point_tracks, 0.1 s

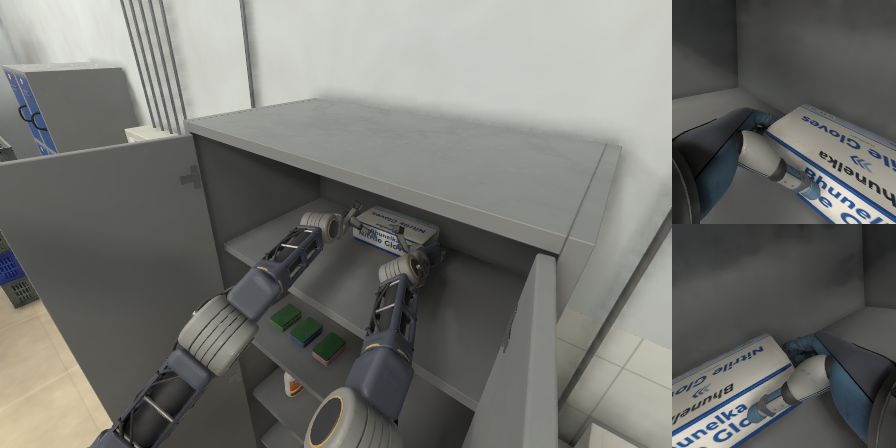R 219 57 861, -11 -17 98, 99 -4 11, 81, tips 12 -11 103, 18 89 104, 3 90 105, -11 90 102. L 87 7 944, 81 31 49, 32 47 -82, 81, tips 12 11 103, 18 -89 104, 3 -89 105, -11 -90 102. Camera 519, 1 -87 -50
0: (436.8, 256.6, 0.744)
1: (399.4, 245.5, 0.856)
2: (436.1, 243.5, 0.867)
3: (0.012, -0.011, 0.103)
4: (0.018, 0.089, 0.104)
5: (0.003, 0.090, 0.105)
6: (-0.011, 0.090, 0.102)
10: (331.1, 211.7, 0.884)
11: (372.0, 234.1, 0.903)
12: (358.3, 217.4, 0.985)
13: (0.012, 0.011, 0.103)
14: (0.018, -0.089, 0.104)
15: (0.003, -0.089, 0.105)
16: (-0.011, -0.090, 0.102)

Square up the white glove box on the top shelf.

0: (442.0, 253.2, 0.755)
1: (404.4, 242.7, 0.867)
2: (440.6, 240.6, 0.877)
3: (0.013, -0.010, 0.103)
10: (336.7, 209.6, 0.896)
11: (377.1, 231.5, 0.914)
12: (363.0, 215.2, 0.997)
13: (0.014, 0.010, 0.104)
